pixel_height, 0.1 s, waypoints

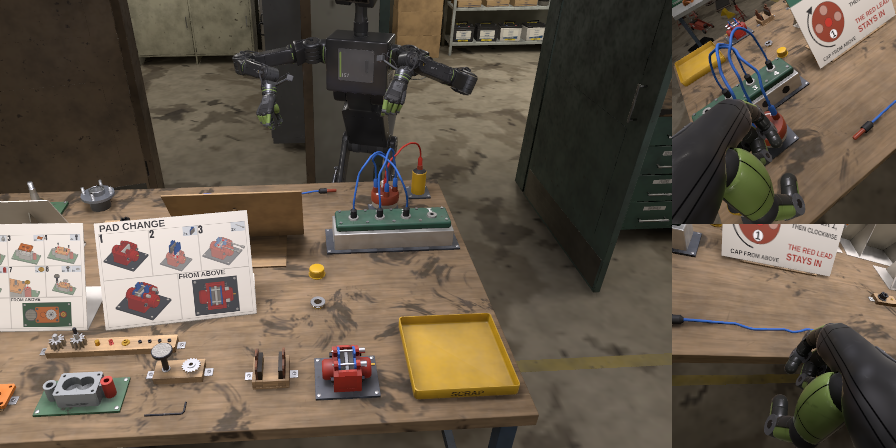R -245 921 2102, 29 95 -11, -38 1 -93, 14, tips 17 27 107, 17 67 108, 6 44 74, -10 40 66, -21 40 59. L 173 813 1976, -31 95 7, 21 0 98, 18, tips 17 -24 106, 17 -70 107, 6 -43 74, -10 -40 66, -21 -39 60. Base. Camera 1106, 0 55 83, 100 0 0

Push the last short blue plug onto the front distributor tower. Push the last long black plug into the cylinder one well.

R276128185499501500501t500499500i500500500m500500499r500500500l500500500 L382114293500500500501t500501500i500500500m500500500r500500500l500500500 B561372586
